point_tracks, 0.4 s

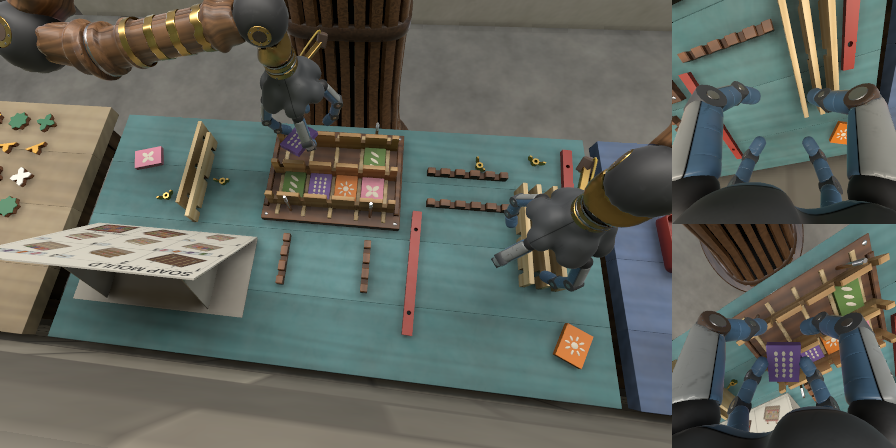R -65 -227 770, 17 30 94, 16 93 -32, 73, tips 0 -46 178, 44 0 177, 2 47 178, -48 -2 178. L 376 46 652, 6 34 94, 92 -38 8, 95, tips 0 57 179, 58 0 179, 0 -57 179, -57 0 179. Base. Camera 1604, -6 -33 -94
0: (291.3, 88.3, 0.657)
1: (303.8, 106.9, 0.785)
2: (309.3, 140.9, 0.755)
3: (0.000, -0.046, 0.178)
4: (0.044, 0.000, 0.177)
5: (0.002, 0.047, 0.178)
6: (-0.048, -0.002, 0.178)
10: (565.3, 226.7, 0.540)
11: (554.7, 235.7, 0.657)
12: (502.7, 258.3, 0.648)
13: (0.000, 0.057, 0.179)
14: (0.058, 0.000, 0.179)
15: (0.000, -0.057, 0.179)
16: (-0.057, 0.000, 0.179)
base: (0.000, 0.000, 0.000)

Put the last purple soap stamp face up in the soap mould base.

0: (333.0, 90.6, 0.664)
1: (330.8, 111.0, 0.792)
2: (352.8, 137.0, 0.764)
4: (0.045, 0.000, 0.177)
5: (0.000, 0.043, 0.177)
6: (-0.044, 0.000, 0.177)
10: (631.0, 279.4, 0.513)
11: (609.5, 282.0, 0.628)
12: (552.8, 300.8, 0.622)
16: (-0.058, 0.000, 0.179)
